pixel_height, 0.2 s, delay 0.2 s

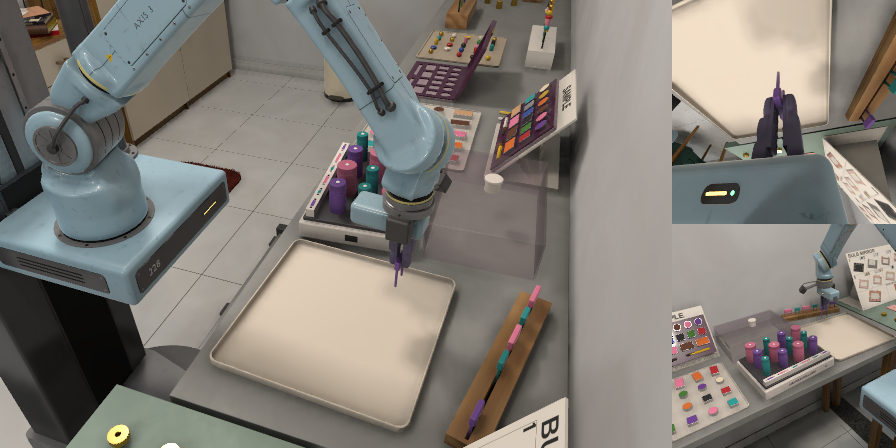R 98 512 590, 1 100 0, 90 -1 -43, 7. Camera 633, 0 61 79, 100 0 0

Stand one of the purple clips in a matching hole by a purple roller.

R362217128501493501494
